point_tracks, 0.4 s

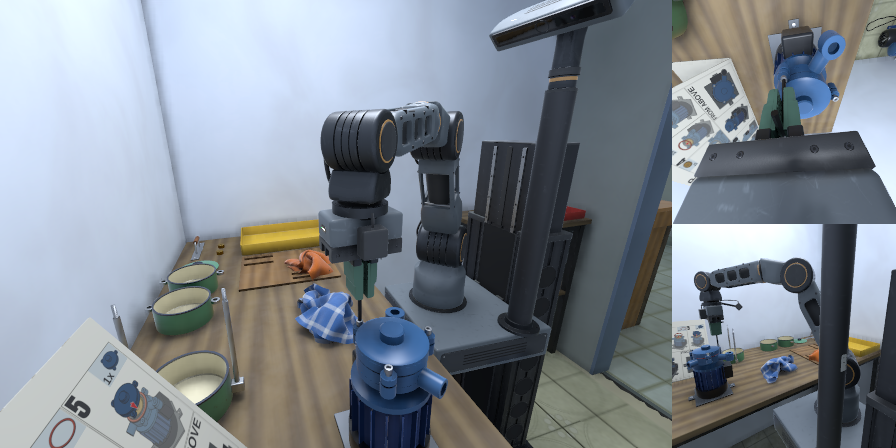R 32 82 409, 2 95 30, 94 -12 31, 5. Base. Camera 445, -2 -95 -30
0: (358.9, 197.3, 0.373)
1: (350.4, 285.2, 0.406)
2: (367.0, 281.9, 0.413)
base: (0.000, 0.000, 0.000)

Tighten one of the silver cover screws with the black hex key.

0: (358.9, 195.5, 0.372)
1: (356.0, 285.8, 0.399)
2: (361.7, 278.5, 0.418)
